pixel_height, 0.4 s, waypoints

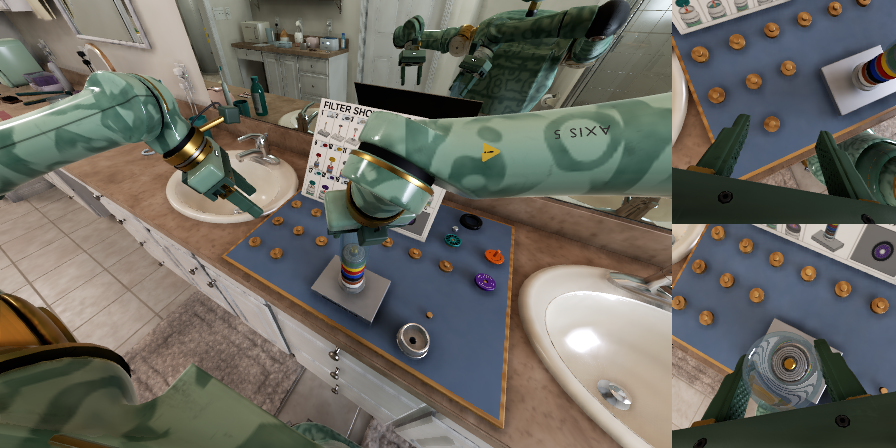R 34 286 272, -8 88 47, 99 0 16, 57. L -167 286 353, 43 88 19, 41 -1 -91, 64. Base. Camera 493, 0 71 71, 100 0 0

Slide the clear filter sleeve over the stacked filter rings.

R355229207500500500492 L251199207 B500500500
